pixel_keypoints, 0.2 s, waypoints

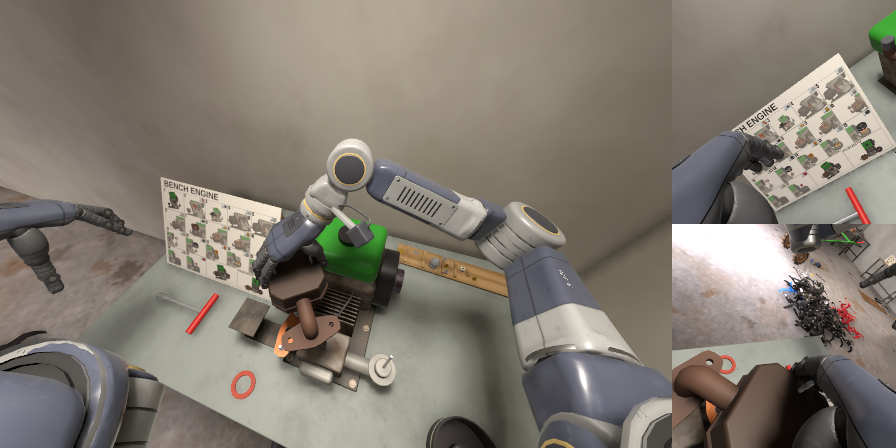R -78 94 443, 1 69 73, -93 26 -24, 96, tips 15 -9 123, 21 110 121, 4 109 123, -12 109 121, -28 105 101. L -411 52 378, 0 68 73, -25 71 -66, 96, tips 15 12 123, 21 -106 124, 4 -106 125, -13 -107 122, -28 -104 102. Base. Head 5 47. Camera 675, 0 -68 -73

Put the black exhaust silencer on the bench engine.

R438516508475556518423592498t498546498i499467505m501482502r501484504l500499501 L182464498 B500500500
